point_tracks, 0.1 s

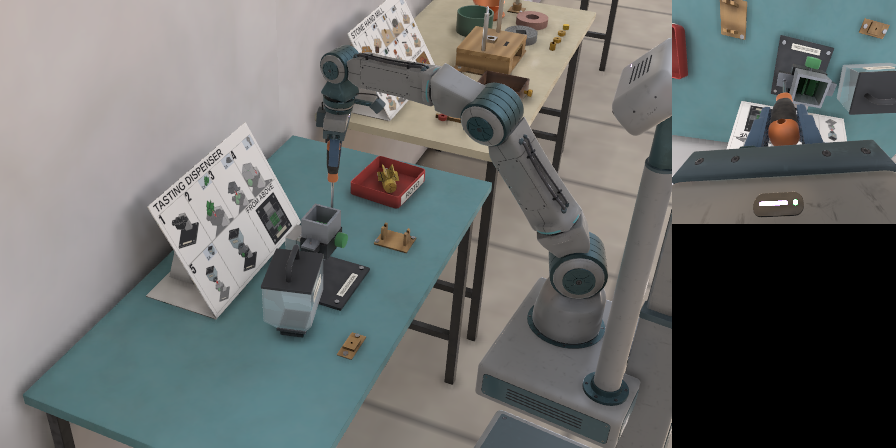R -2 -151 1994, -6 82 57, -14 56 -82, 32. Base. Camera 2092, 0 -82 -57
0: (337.3, 107.7, 1.926)
1: (335.7, 149.8, 2.016)
2: (332.3, 161.4, 1.973)
base: (0.000, 0.000, 0.000)

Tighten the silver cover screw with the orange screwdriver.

0: (336.0, 109.7, 1.925)
1: (338.9, 153.3, 2.009)
2: (327.1, 160.7, 1.981)
